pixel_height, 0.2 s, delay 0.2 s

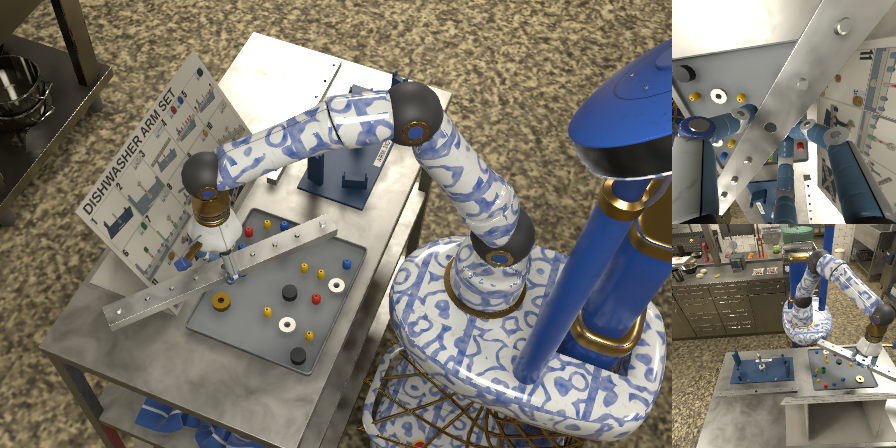R -173 1222 748, 0 100 0, -50 0 86, 28, tips 0 -40 147, 5 10 143, -11 9 143. Base. Camera 1360, 2 83 56, 100 -3 0

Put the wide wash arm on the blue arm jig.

R236241145500466499485t500532488i501478494m498483496 B500500500
